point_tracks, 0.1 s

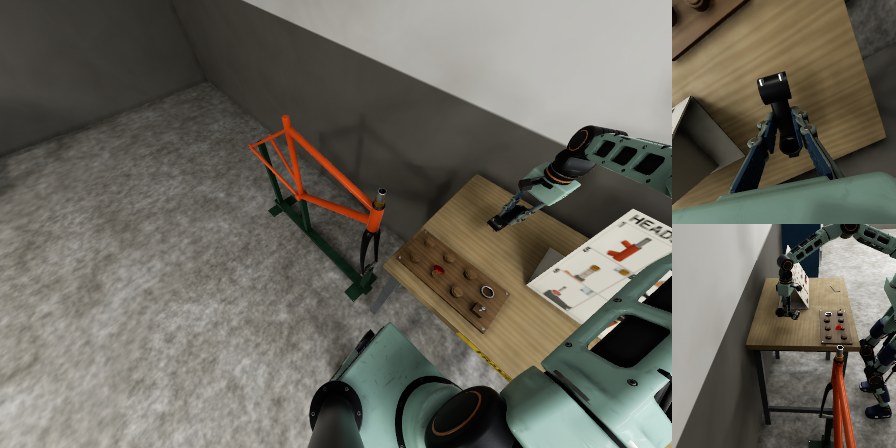R 566 -28 728, 0 53 85, -46 -76 47, 26. Base. Camera 683, 0 -53 -85
0: (537.9, 190.5, 0.626)
1: (515.2, 219.8, 0.717)
2: (503.6, 209.4, 0.739)
base: (0.000, 0.000, 0.000)

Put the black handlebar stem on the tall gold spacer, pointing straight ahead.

0: (532.8, 184.6, 0.611)
1: (507.7, 214.9, 0.703)
2: (501.0, 205.6, 0.723)
